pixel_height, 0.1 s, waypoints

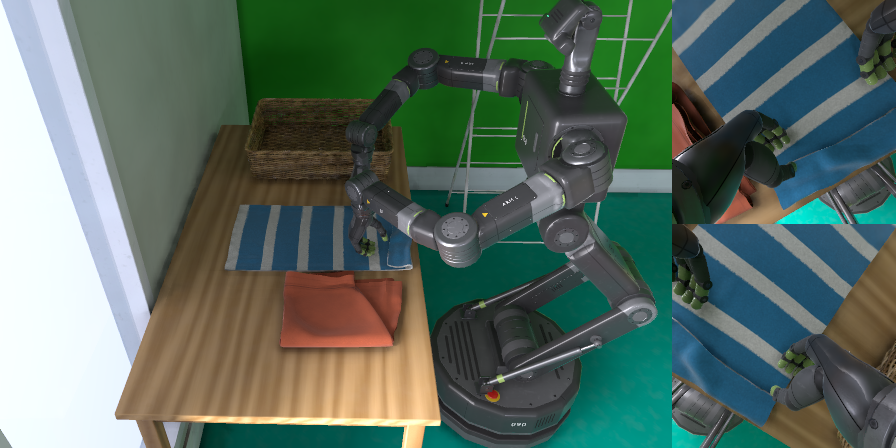R 119 1038 1418, 65 75 -11, -76 65 -7, 29, tips 15 25 125, 21 69 125, 4 69 126, -13 69 122, -27 71 109. L 116 1038 1231, 66 75 8, 76 -65 -9, 29, tips 15 -25 124, 21 -69 125, 4 -69 125, -13 -70 122, -28 -71 109. Base. Camera 1080, 0 62 78, 100 0 0

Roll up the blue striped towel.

R370201043500500505499t500500500i500500500m500500500r500500500l500499500 L373240043500500505499t500500500i500501500m500499500r500501500l500501500 B500500500
